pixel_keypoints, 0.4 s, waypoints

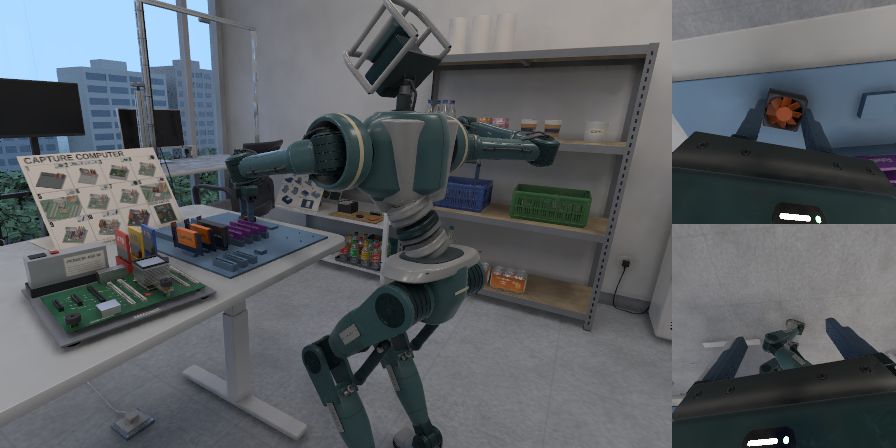R 469 -164 1478, -4 96 28, 91 15 -38, 110. L -330 -27 1437, -1 96 28, 60 23 -76, 49. Base. Camera 413, 3 -96 -28

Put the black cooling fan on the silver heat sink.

R625387500 L409433496414484499407479493 B500500500
